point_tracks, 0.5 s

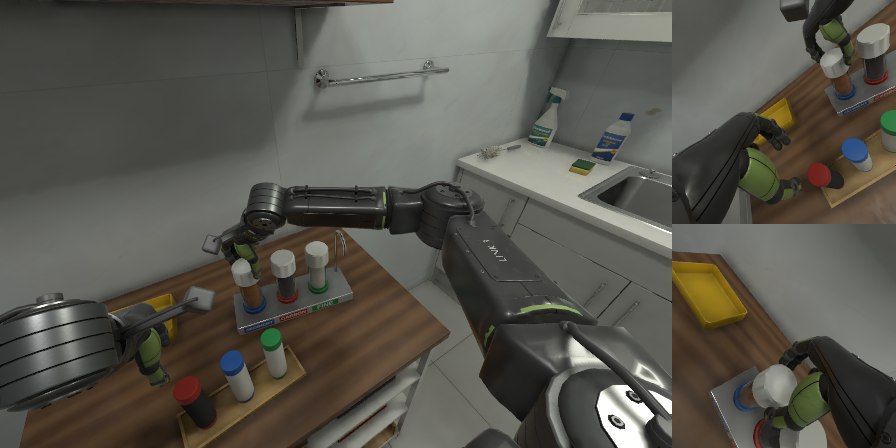R -205 95 628, 0 80 60, -79 -37 50, 61, tips 15 9 124, 23 85 126, 6 85 125, -10 41 64, -22 40 57. L -261 200 411, 0 81 59, 54 50 -68, 47, tips 15 -16 124, 24 -77 125, 7 -78 125, -10 -40 66, -21 -39 60. Base. Head -32 36. Camera 618, 0 -80 -59
0: (232.0, 222.5, 0.555)
1: (255.8, 273.2, 0.608)
2: (233.3, 257.2, 0.648)
3: (0.015, 0.009, 0.124)
4: (0.023, 0.085, 0.126)
5: (0.006, 0.085, 0.125)
6: (-0.010, 0.041, 0.064)
7: (-0.022, 0.040, 0.057)
10: (121.8, 307.2, 0.340)
11: (161.0, 378.0, 0.388)
12: (156.3, 340.4, 0.434)
13: (0.015, -0.016, 0.124)
14: (0.024, -0.077, 0.125)
15: (0.007, -0.078, 0.125)
16: (-0.010, -0.040, 0.066)
17: (-0.021, -0.039, 0.060)
base: (0.000, 0.000, 0.000)
head: (-0.564, 0.633)

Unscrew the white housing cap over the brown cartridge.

0: (231.0, 221.9, 0.553)
1: (235.0, 278.1, 0.594)
2: (250.3, 252.2, 0.658)
5: (0.007, 0.085, 0.125)
6: (-0.010, 0.041, 0.066)
7: (-0.021, 0.039, 0.060)
10: (121.3, 307.4, 0.340)
11: (160.8, 378.3, 0.388)
12: (156.1, 340.4, 0.434)
13: (0.015, -0.015, 0.124)
14: (0.023, -0.078, 0.125)
16: (-0.010, -0.041, 0.066)
17: (-0.021, -0.039, 0.059)
